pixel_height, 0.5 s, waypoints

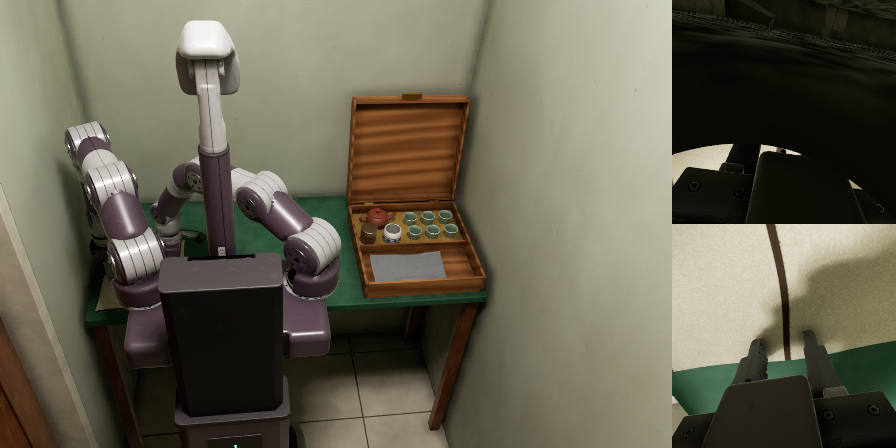R -393 1332 1285, 0 100 0, -13 0 99, 40. L -563 1331 1268, 0 100 1, -12 -1 99, 40. Base. Camera 1350, 4 66 75, 100 -6 0

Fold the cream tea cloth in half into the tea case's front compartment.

R174269014500500500500 L114270016 B500500500
